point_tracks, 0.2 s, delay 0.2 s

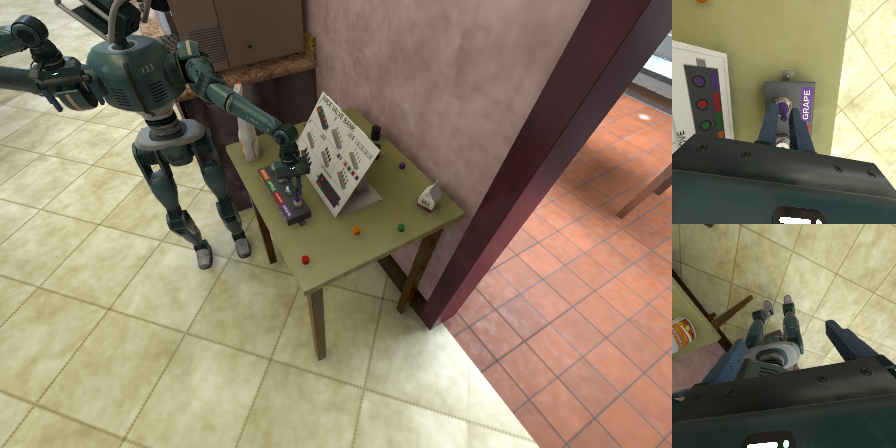R -809 -380 996, -1 61 79, -94 26 -21, 110. L -140 -111 1111, 8 79 61, -96 23 -18, 16. Base. Camera 907, 1 -62 -78
0: (52.6, 64.2, 0.901)
1: (101.7, 99.1, 1.009)
2: (55.9, 106.3, 0.982)
10: (289.7, 160.3, 1.038)
11: (290.3, 192.5, 1.107)
12: (300.4, 190.3, 1.114)
base: (0.000, 0.000, 0.000)

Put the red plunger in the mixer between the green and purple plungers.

10: (286.6, 138.5, 1.027)
11: (287.5, 172.3, 1.096)
12: (297.6, 170.2, 1.103)
